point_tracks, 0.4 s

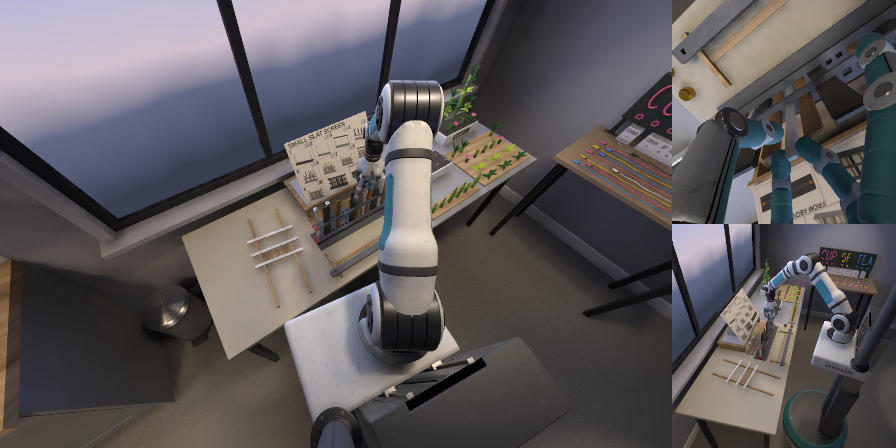R 135 -157 1032, 2 58 82, -57 -67 48, 17, tips 0 -14 143, 90 -29 144, 13 13 144, -12 12 145, -95 -31 143. Base. Camera 1015, 0 -55 -83
0: (370.6, 162.4, 0.934)
1: (370.6, 187.6, 1.023)
2: (364.9, 182.3, 1.041)
3: (0.000, -0.014, 0.143)
4: (0.090, -0.029, 0.144)
5: (0.013, 0.013, 0.144)
6: (-0.012, 0.012, 0.145)
7: (-0.095, -0.031, 0.143)
base: (0.000, 0.000, 0.000)

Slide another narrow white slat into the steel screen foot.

0: (371.1, 162.8, 0.933)
1: (373.2, 190.1, 1.015)
2: (363.1, 180.6, 1.047)
3: (0.000, -0.030, 0.147)
4: (0.111, -0.036, 0.130)
5: (0.018, 0.025, 0.147)
6: (-0.018, 0.026, 0.147)
7: (-0.113, -0.036, 0.129)
